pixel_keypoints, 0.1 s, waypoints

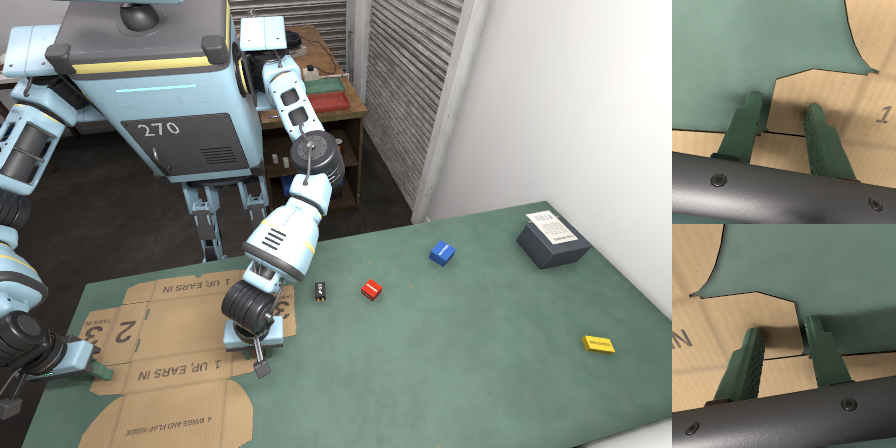R -514 327 643, 13 66 74, -98 19 0, 35. L -173 288 672, -11 70 71, -98 3 -17, 35. Base. Camera 701, -1 -68 -73

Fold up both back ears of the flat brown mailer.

R218698507276722507251729507 L418656507410693506435689506 B500500500
